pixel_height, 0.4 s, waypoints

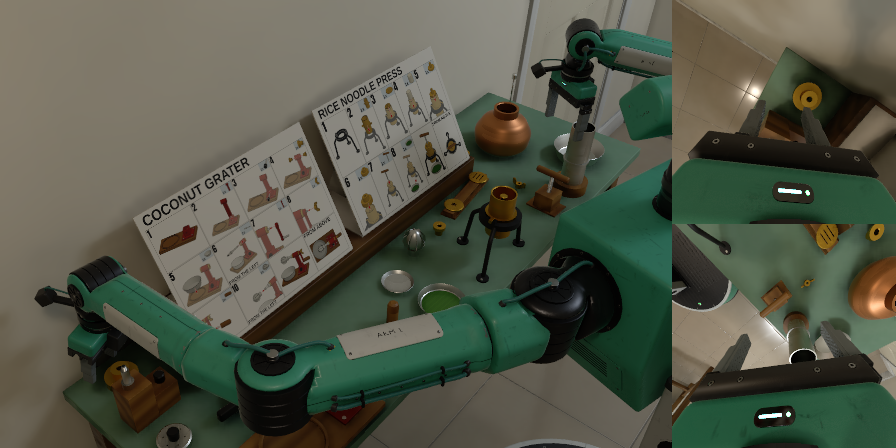R 530 887 1467, -1 100 0, -34 0 94, 104. L -413 999 846, -20 98 6, 34 1 94, 53. Base. Camera 1111, 0 63 78, 100 0 0

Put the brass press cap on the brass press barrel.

R563122224 L116359067500501501500 B500500500
